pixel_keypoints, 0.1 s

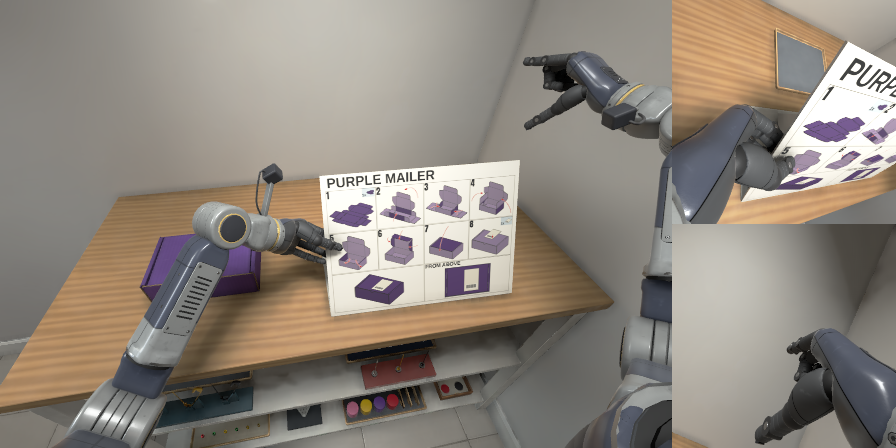R 370 -250 557, -40 -8 91, -10 -99 -13, 71, tips 15 -12 123, 15 104 124, 6 44 75, -10 40 66, -21 39 60. L 1 45 601, 90 39 22, 15 20 -97, 0, tips 16 -42 122, 21 -55 124, 5 -56 124, -12 -56 122, -28 -55 109. Base. Head -10 42. Camera 578, 0 -74 -67

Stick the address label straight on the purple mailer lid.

R770264500692340500692265501t500500501i500501500m500500500r500500500l500500501 L428499494484535494483531494t501488495i499507497m500502499r500503498l500500500 B500500500 E500500
